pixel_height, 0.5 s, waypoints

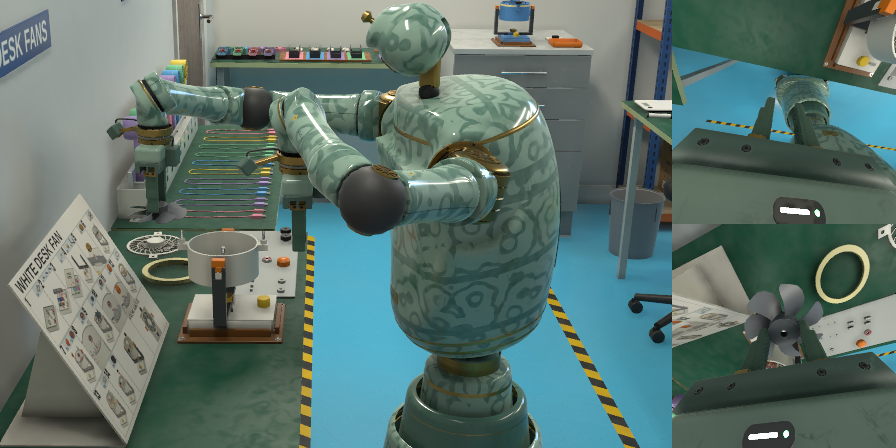R -340 597 1799, -2 100 -1, 11 1 99, 41. L -55 566 1513, 1 100 1, 1 -1 100, 26. Base. Camera 807, 0 33 94, 100 -1 0

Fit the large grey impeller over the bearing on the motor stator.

R206198234501469498460 L298239242500500500500 B500500500
